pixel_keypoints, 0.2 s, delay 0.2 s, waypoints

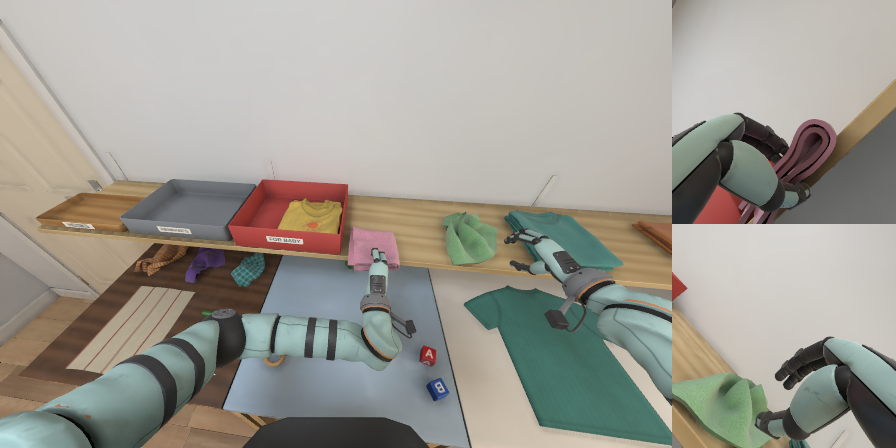R 393 63 497, -11 8 99, -11 -99 7, 36, tips 13 15 104, 18 64 105, 4 64 105. L 106 101 585, 6 -19 98, -3 98 19, 27, tips 13 -20 104, 18 -60 105, 3 -60 106. Base. Head 0 40. Camera 793, 0 -76 -65

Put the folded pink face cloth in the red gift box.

R738545501677557501673524500t500500500 L546579496539555492540544501t500492500i500511500m500512499 B500500500 E500500
